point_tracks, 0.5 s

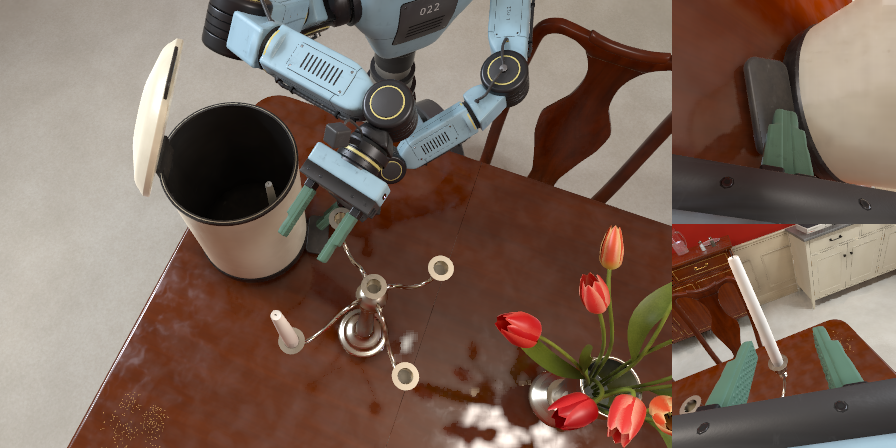R -40 22 731, -55 83 0, -81 -54 23, 55. L -32 -1 1258, -72 63 31, -70 -60 -39, 0. Camera 1190, 0 -38 -92
0: (354.1, 165.3, 0.731)
1: (327.6, 254.7, 0.722)
2: (283.3, 224.6, 0.740)
10: (358.9, 189.1, 1.220)
11: (318.2, 219.8, 1.254)
12: (324.3, 225.0, 1.262)

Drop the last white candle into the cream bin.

0: (339.4, 205.1, 0.710)
1: (319.8, 299.8, 0.689)
2: (270.0, 272.1, 0.703)
10: (358.7, 190.9, 1.228)
11: (318.9, 221.6, 1.264)
12: (325.0, 226.7, 1.271)
